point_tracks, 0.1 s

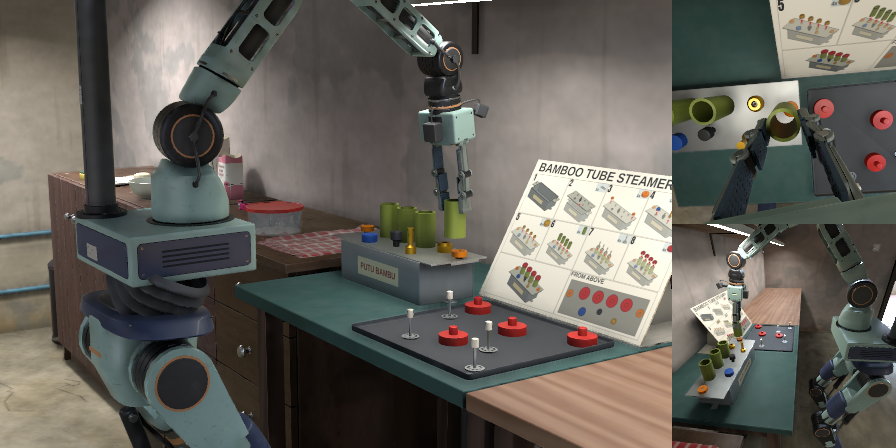R 234 -47 1960, 13 96 26, 65 12 -75, 42. Base. Camera 1283, -1 -98 -17
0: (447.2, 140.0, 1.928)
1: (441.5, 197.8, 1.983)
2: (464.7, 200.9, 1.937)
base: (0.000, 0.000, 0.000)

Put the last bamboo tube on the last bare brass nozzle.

0: (439.8, 138.1, 1.970)
1: (435.2, 194.7, 2.024)
2: (456.3, 197.6, 1.981)
